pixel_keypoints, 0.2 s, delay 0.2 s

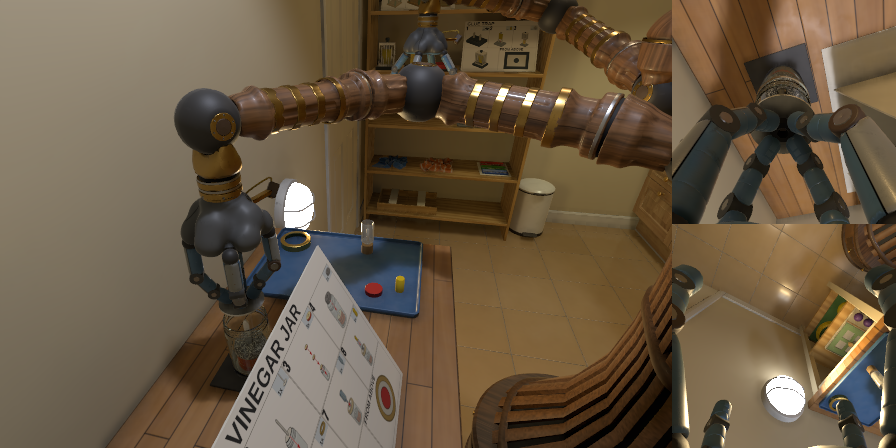R 277 -433 1206, 2 87 49, -50 44 -75, 195, tips 0 -110 179, 109 0 179, 0 109 179, -109 0 179. L -159 113 622, 2 87 49, 97 -14 21, 18, tips 0 19 178, 20 0 178, 0 -19 178, -17 0 178. Base. Camera 586, -2 -87 -50

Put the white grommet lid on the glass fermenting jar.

R588238500594291500573308500t500500500m500500500r500500500 L395521516413610512398614517t500492496i487500494m500512494r511500494 B500500500
